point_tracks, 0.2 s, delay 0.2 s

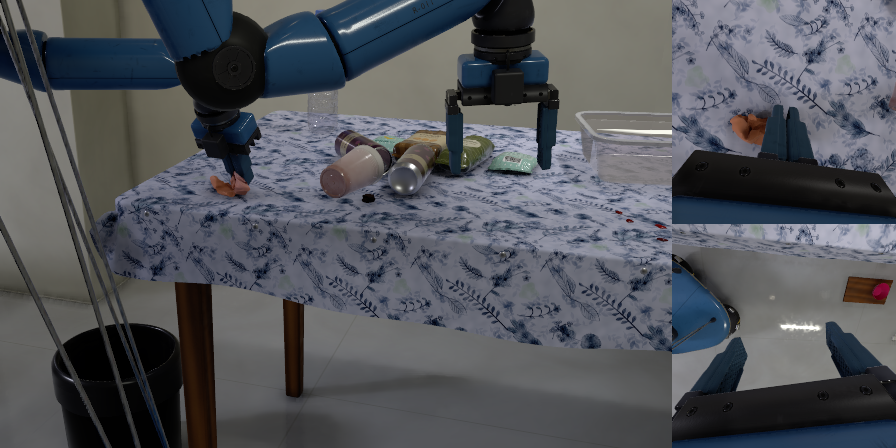R 194 -77 907, 6 91 41, 100 -5 -4, 94. L -157 -80 1281, 19 69 69, 90 16 -40, 5. Camera 1145, 1 -94 -34
0: (501.3, 57.0, 0.858)
1: (450.3, 160.3, 0.910)
2: (546.9, 155.4, 0.905)
10: (220.6, 118.7, 1.198)
11: (247.8, 176.1, 1.276)
12: (235.0, 174.1, 1.286)

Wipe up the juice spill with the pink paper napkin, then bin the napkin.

0: (501.8, 57.2, 0.858)
1: (450.8, 160.5, 0.910)
2: (547.4, 155.6, 0.905)
10: (229.9, 119.7, 1.195)
11: (255.8, 177.2, 1.273)
12: (244.4, 175.5, 1.282)
